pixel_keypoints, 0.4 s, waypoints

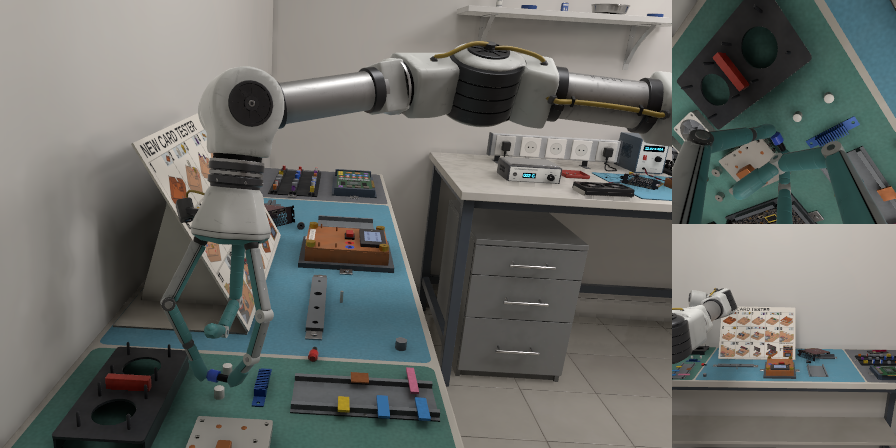R -130 161 616, -10 99 6, 91 6 41, 42, tips 0 -18 200, -36 -21 140, -19 12 201. Base. Camera 398, 6 -95 -31

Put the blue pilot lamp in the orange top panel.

R438508612424655617450642626t500504499i500500500m505495499 B500500500
